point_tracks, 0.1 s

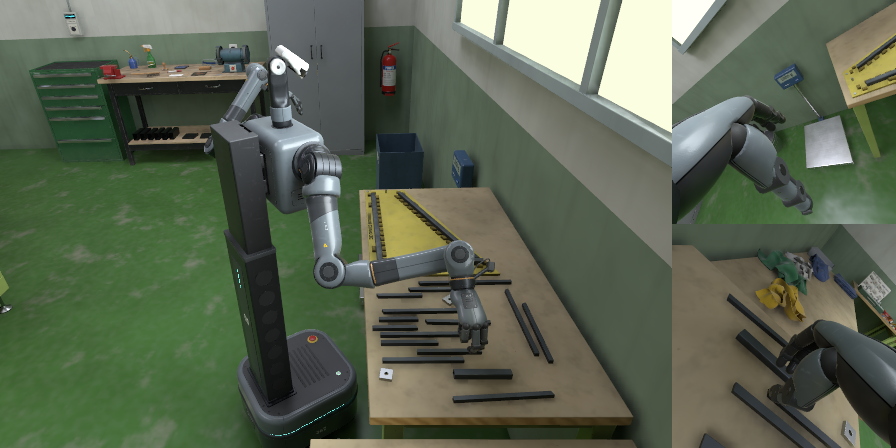R 346 297 1123, 3 88 48, 10 47 -88, 25, tips 16 26 124, 25 68 124, 6 68 124, -13 40 66. L -215 -487 1954, 9 85 52, -93 26 -26, 96, tips 17 13 122, 29 -106 123, 6 -107 125, -18 -107 121. Base. Camera 909, -4 -86 -51
0: (476.4, 302.3, 1.065)
1: (467.5, 333.4, 1.142)
2: (474.2, 346.0, 1.103)
3: (0.016, 0.026, 0.124)
4: (0.025, 0.068, 0.124)
5: (0.006, 0.068, 0.124)
6: (-0.013, 0.040, 0.066)
10: (282.4, 85.8, 1.891)
11: (273.9, 115.7, 1.939)
12: (299.0, 110.6, 1.969)
13: (0.017, 0.013, 0.122)
14: (0.029, -0.106, 0.123)
15: (0.006, -0.107, 0.125)
16: (-0.018, -0.107, 0.121)
base: (0.000, 0.000, 0.000)

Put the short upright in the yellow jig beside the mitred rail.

0: (480.0, 316.9, 1.036)
1: (471.8, 348.1, 1.112)
2: (476.7, 361.7, 1.072)
3: (0.017, 0.026, 0.124)
4: (0.025, 0.067, 0.124)
5: (0.006, 0.068, 0.125)
10: (282.4, 85.8, 1.892)
11: (273.9, 115.7, 1.939)
12: (299.0, 110.6, 1.970)
